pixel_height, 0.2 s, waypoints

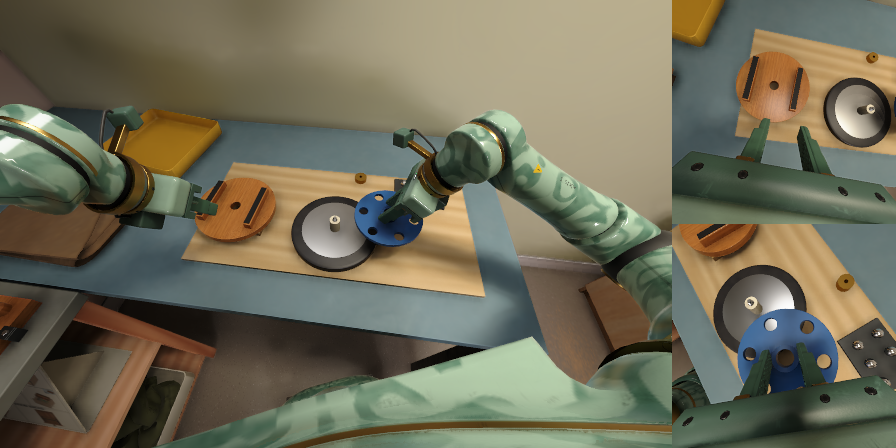R 109 393 308, -40 89 20, 45 0 89, 35. L -237 325 262, 10 87 48, 98 0 -20, 39. Camera 500, 0 82 57, 100 0 0

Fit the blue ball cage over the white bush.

R363203121500495501494 L196205175500500500500
